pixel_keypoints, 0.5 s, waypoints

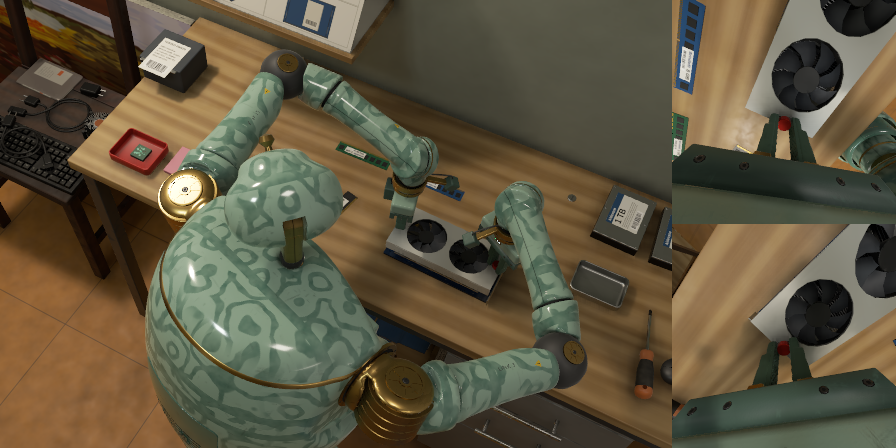R 328 81 1575, -2 55 83, -53 -71 46, 16. L 139 -10 1630, -4 56 83, -25 80 -55, 16. Base. Camera 1419, 2 -56 -83

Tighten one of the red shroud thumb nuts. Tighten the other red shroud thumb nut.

R671510500655565501662550499 L572441500559493505572491494 B500500500
